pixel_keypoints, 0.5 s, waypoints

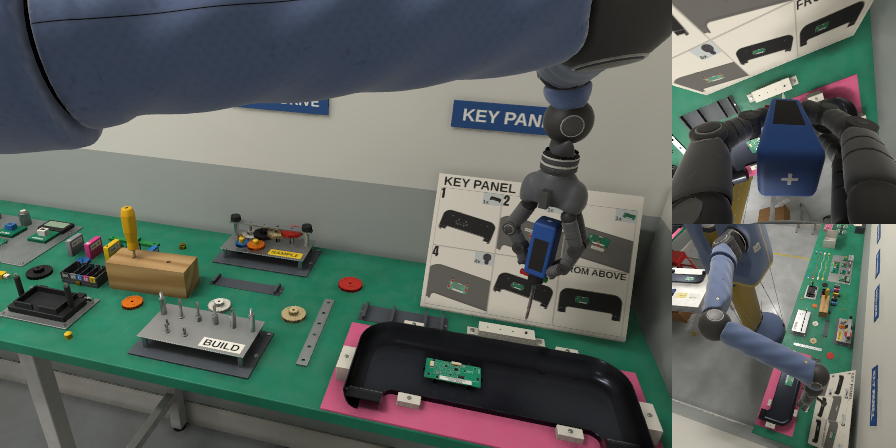R 379 66 954, 0 89 45, 77 29 -57, 36, tips 0 -28 176, 15 30 178, -15 30 178. Base. Camera 680, 2 -89 -45

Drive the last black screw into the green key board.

R678477426656564426679577434t500527489i500477492m500478493 B500500500
